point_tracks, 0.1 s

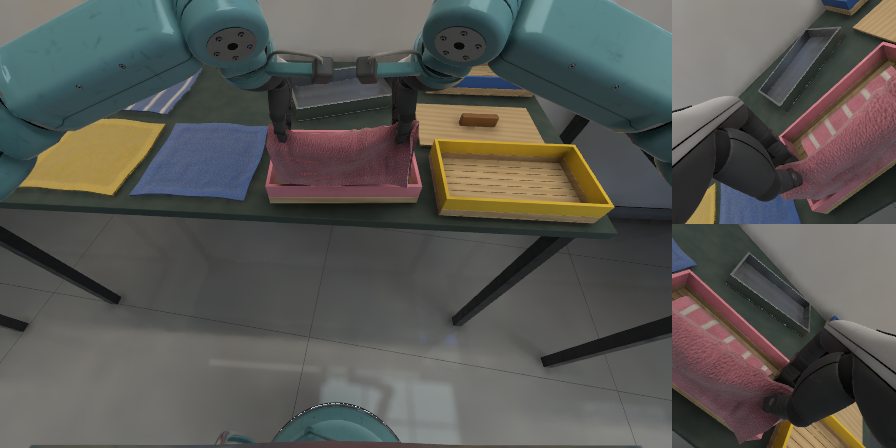R 100 -149 450, 1 58 81, 0 -81 58, 1, tips 15 32 124, 18 49 125, 4 48 126. L -82 -150 451, -1 58 81, 0 81 -58, 2, tips 13 -35 124, 18 -51 126, 4 -54 124. Base. Head 0 55. Camera 468, 0 -57 -82
0: (414.7, 46.8, 0.352)
1: (399.0, 133.2, 0.444)
2: (397.3, 124.8, 0.456)
3: (0.015, 0.032, 0.124)
4: (0.018, 0.049, 0.125)
5: (0.004, 0.048, 0.126)
10: (269.6, 46.9, 0.353)
11: (282.5, 133.2, 0.444)
12: (284.0, 124.5, 0.457)
13: (0.013, -0.035, 0.124)
14: (0.018, -0.051, 0.126)
15: (0.004, -0.054, 0.124)
base: (0.000, 0.000, 0.000)
head: (0.001, 0.958)

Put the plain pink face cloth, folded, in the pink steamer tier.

0: (420.3, 63.5, 0.348)
1: (402.9, 146.8, 0.440)
2: (401.3, 138.5, 0.452)
3: (0.017, 0.053, 0.117)
4: (0.020, 0.035, 0.119)
5: (0.004, 0.042, 0.122)
10: (272.3, 62.7, 0.349)
11: (284.9, 145.9, 0.441)
12: (286.2, 137.7, 0.453)
13: (0.017, -0.053, 0.118)
14: (0.019, -0.036, 0.120)
15: (0.004, -0.051, 0.123)
